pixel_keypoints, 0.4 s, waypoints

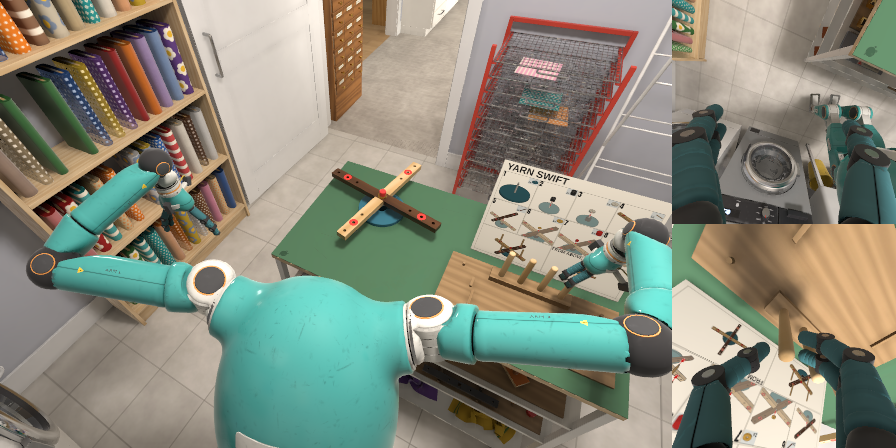R 636 142 935, -3 51 86, -95 25 -18, 31, tips 0 -24 145, 12 23 146, -12 24 146. L -413 11 1009, 5 66 75, 98 12 -17, 126, tips 0 75 145, 12 -74 147, -12 -74 147. Base. Camera 955, -5 -66 -75

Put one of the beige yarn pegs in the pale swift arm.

R765555512744578512725588510t500500500i500500500m500500500
